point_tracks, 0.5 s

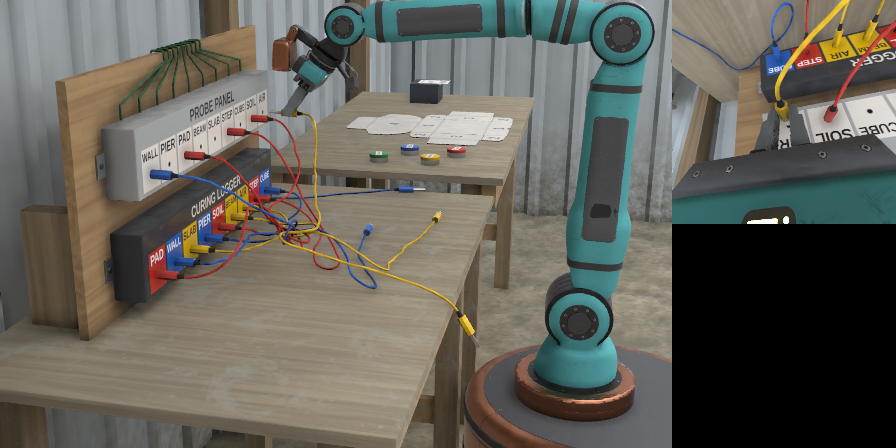R -100 -249 2081, -55 74 38, -23 29 -93, 15. Camera 637, -1 -95 -30
0: (319.3, 63.6, 2.035)
1: (291.4, 106.7, 2.097)
2: (286.9, 109.7, 2.064)

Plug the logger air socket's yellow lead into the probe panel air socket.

0: (317.2, 63.9, 2.037)
1: (288.7, 107.3, 2.095)
2: (285.2, 109.6, 2.069)
